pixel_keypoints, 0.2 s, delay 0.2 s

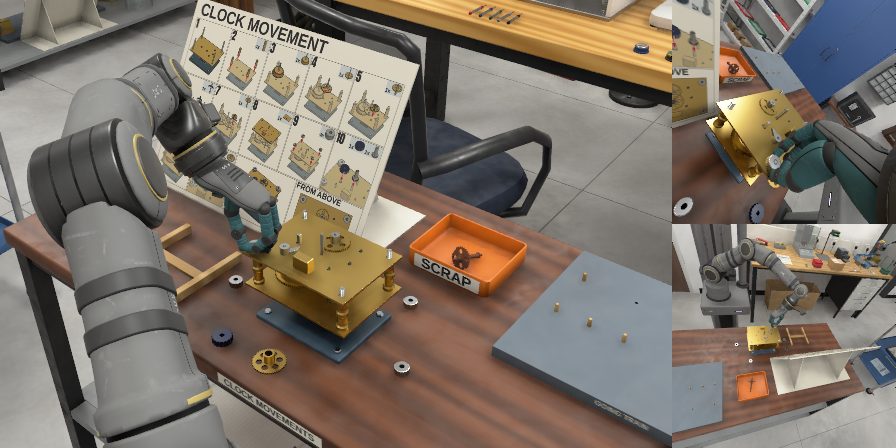R -102 24 987, 1 82 57, 88 27 -40, 5, tips 10 29 104, 20 54 106, 5 40 100. Base. Camera 702, -1 -82 -57

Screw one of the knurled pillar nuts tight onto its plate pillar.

R411398501402534487435518515t504493500i500506500m501520505 B500500500
